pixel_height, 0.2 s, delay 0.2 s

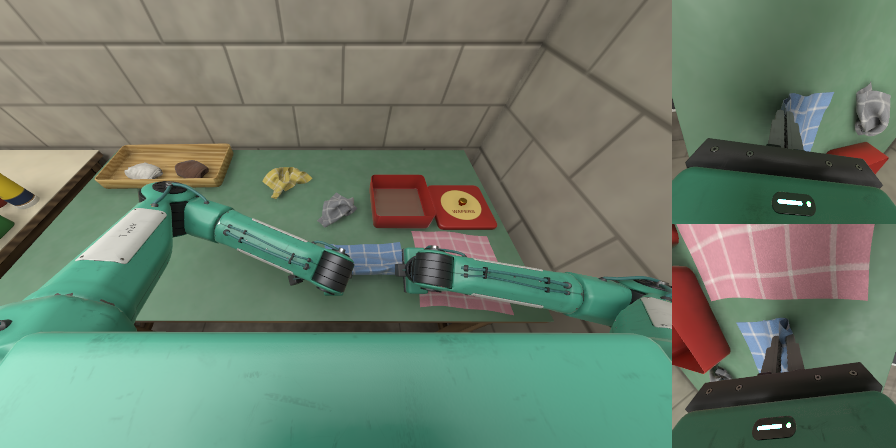R 199 620 273, 0 92 40, -1 40 -92, 9. L -7 620 267, 0 92 39, 0 -39 92, 2. Base. Head 0 54. Camera 660, 0 81 58, 100 0 0

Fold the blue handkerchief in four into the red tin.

R402277024510500500496 L333279025510500499498 B500500500
